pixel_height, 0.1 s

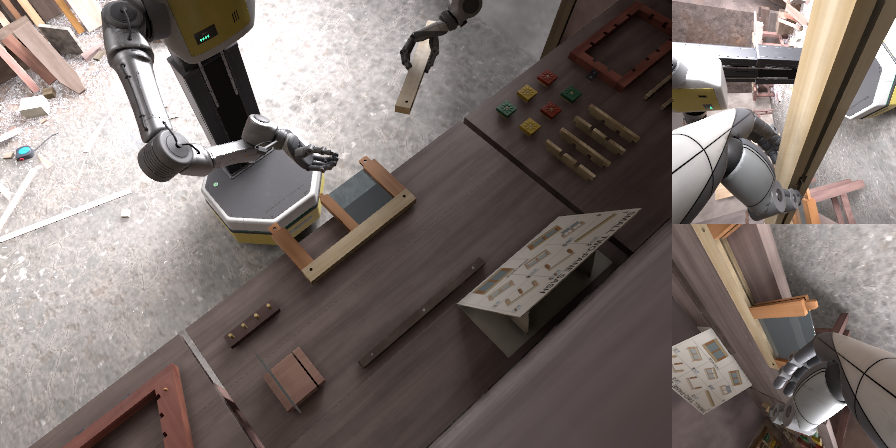R -116 1227 848, 94 -27 -20, 23 95 -21, 19, tips 16 33 134, 25 68 135, 7 68 135, -11 68 131. L 161 1235 1187, -23 64 -73, 95 0 -31, 41, tips 14 -22 134, 25 -79 135, 7 -79 135, -11 -73 131. Base. Camera 1388, -7 89 45, 100 8 0

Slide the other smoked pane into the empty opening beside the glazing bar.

R330158159500500500501t500500500i500500500m500500499 L417067152501500500485t508466490i498521494m500512497r500500500 B534488499
